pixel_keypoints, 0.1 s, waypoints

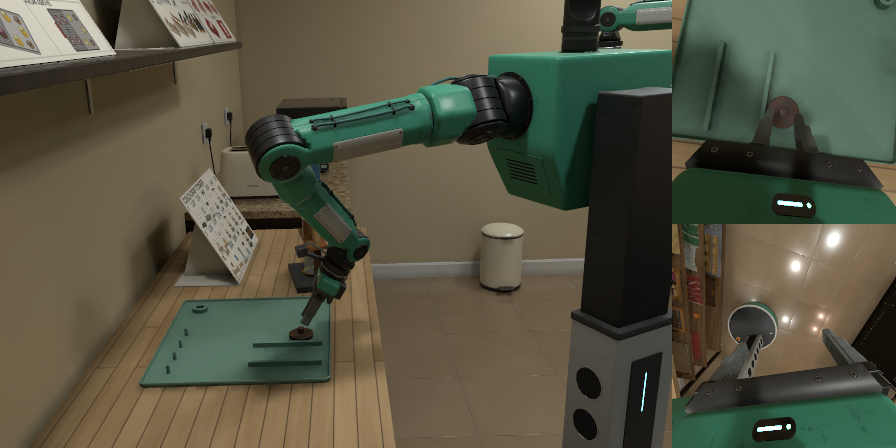R 760 -361 1853, 3 96 28, 90 -15 42, 110. L -68 216 1535, -48 84 26, 0 -29 96, 30. Camera 1555, -3 -96 -29

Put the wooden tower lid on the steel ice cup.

R769243500749311500782306500 L493574501470630501469644500
